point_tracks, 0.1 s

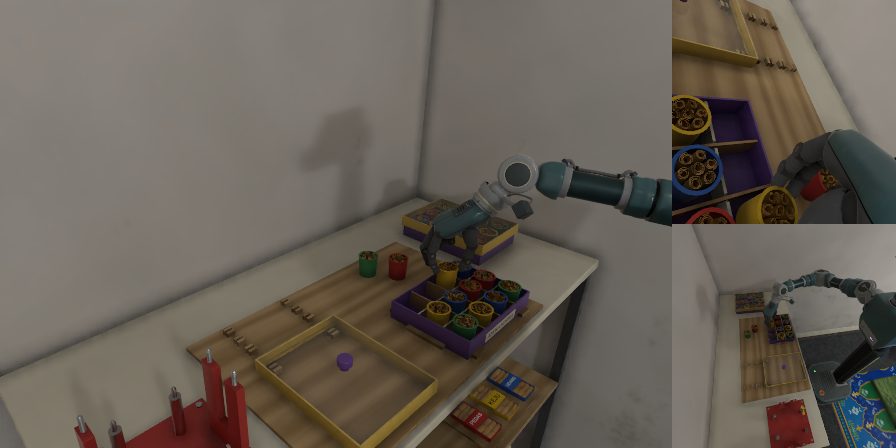R 223 83 957, -3 88 47, -100 -3 -1, 36, tips 15 21 124, 24 71 125, 6 71 125, -10 42 57, -22 41 52. Base. Camera 1412, 2 -90 -43
0: (455.6, 210.7, 0.901)
1: (460.8, 264.9, 0.957)
2: (433.0, 264.1, 0.957)
3: (0.015, 0.021, 0.124)
4: (0.024, 0.071, 0.125)
5: (0.006, 0.071, 0.125)
6: (-0.010, 0.042, 0.057)
7: (-0.022, 0.041, 0.052)
base: (0.000, 0.000, 0.000)

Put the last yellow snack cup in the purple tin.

0: (454.5, 218.7, 0.907)
1: (456.1, 271.7, 0.964)
2: (435.9, 271.2, 0.964)
3: (0.015, 0.024, 0.124)
4: (0.024, 0.069, 0.125)
5: (0.006, 0.069, 0.125)
7: (-0.021, 0.041, 0.052)
